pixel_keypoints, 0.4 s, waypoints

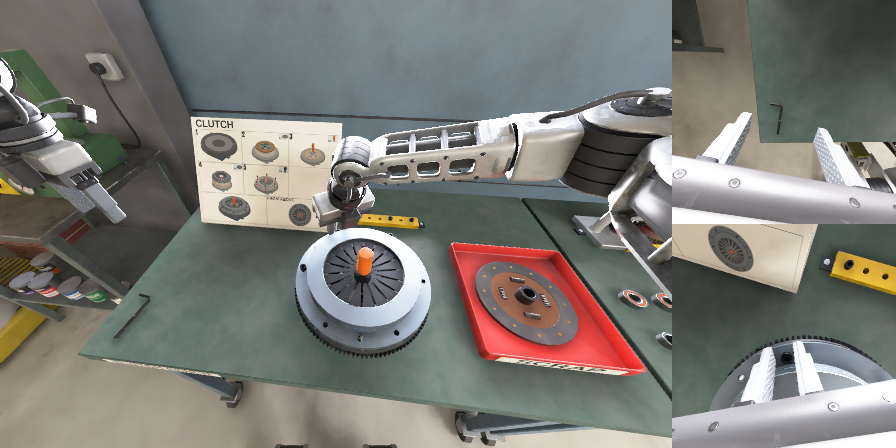R 2 8 523, -12 49 87, 92 -28 28, 22. L -419 -26 396, 0 71 70, 94 24 -24, 72. Base. Head 0 45. Camera 494, 0 -71 -71

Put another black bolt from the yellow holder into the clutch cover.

R512432472494487477511479478 L200379500 B500500500
